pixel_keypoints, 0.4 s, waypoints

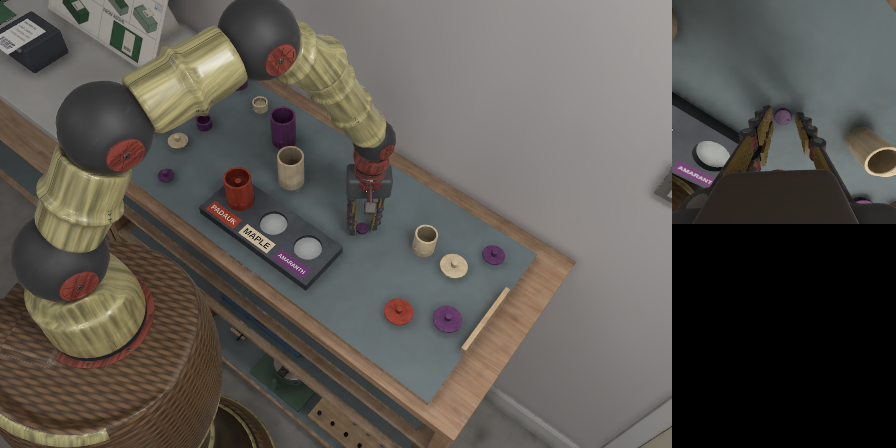R 62 -4 1438, -4 56 83, 100 -1 5, 36. Base. Camera 1232, 3 -56 -83

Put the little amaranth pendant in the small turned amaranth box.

R530450503516497503536497502 B500500500
